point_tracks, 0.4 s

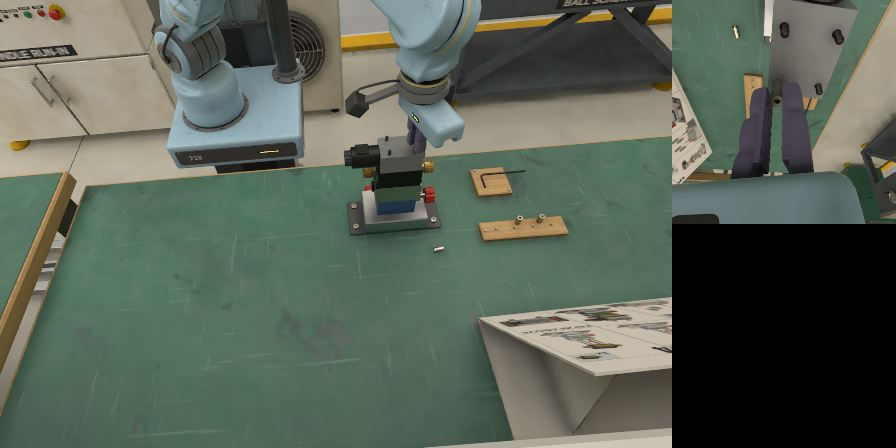R 122 -131 603, 6 56 83, -40 -75 53, 9. Base. Camera 654, -5 -56 -83
0: (423.9, 68.9, 0.504)
1: (419.0, 143.8, 0.595)
2: (409.4, 131.8, 0.611)
base: (0.000, 0.000, 0.000)

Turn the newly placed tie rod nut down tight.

0: (428.1, 69.5, 0.504)
1: (415.0, 142.5, 0.599)
2: (419.7, 133.8, 0.609)
